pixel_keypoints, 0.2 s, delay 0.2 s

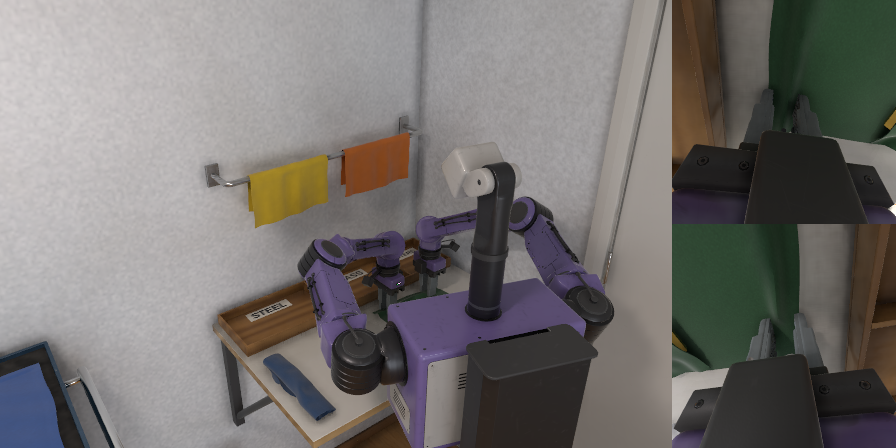R 284 202 1769, 3 89 46, -57 -36 74, 23. L 152 246 1691, 3 89 45, 57 36 -74, 24. Base. Camera 1001, -3 -89 -45

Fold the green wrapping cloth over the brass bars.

R593548500595601502587594498 L551574500555629502547621498 B500500500
